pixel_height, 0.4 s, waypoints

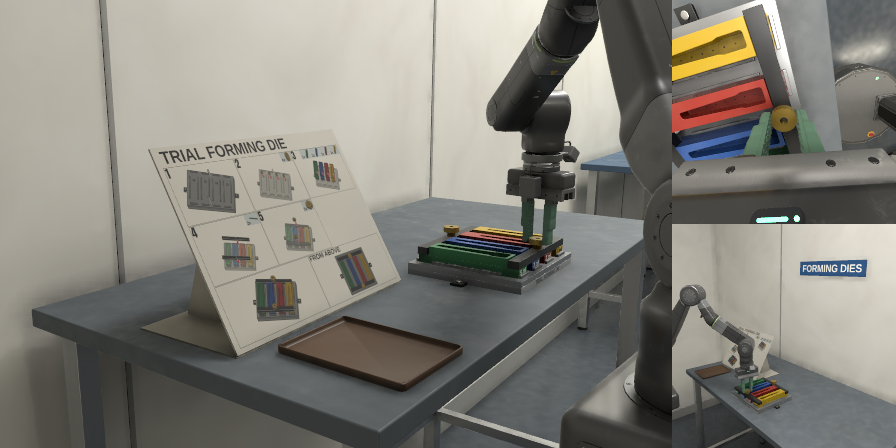R 364 283 1225, 0 100 0, 69 0 -73, 29. Base. Camera 358, 0 21 98, 100 0 0

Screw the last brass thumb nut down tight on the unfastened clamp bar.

R537235075500513500471 B500500500
